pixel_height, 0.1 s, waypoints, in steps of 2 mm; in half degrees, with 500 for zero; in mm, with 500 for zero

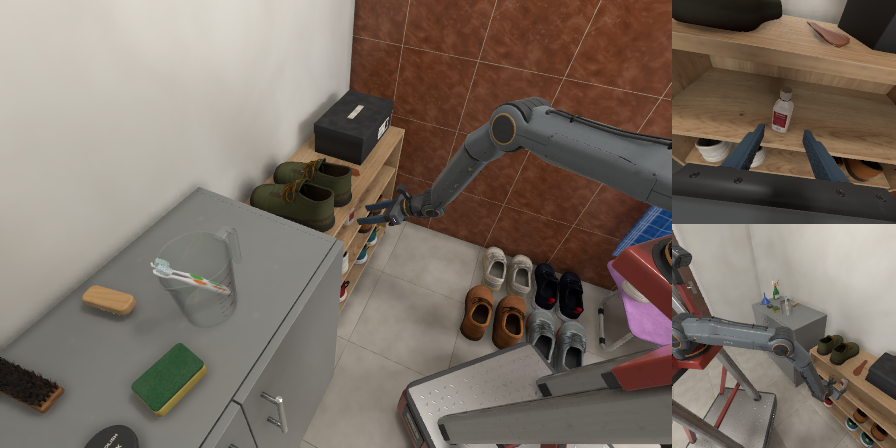R 143 938 1003, -74 56 36, 43 -1 90, 70. Camera 1427, 3 70 71, 100 -4 0

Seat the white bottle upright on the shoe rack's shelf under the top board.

R379216252499500500500
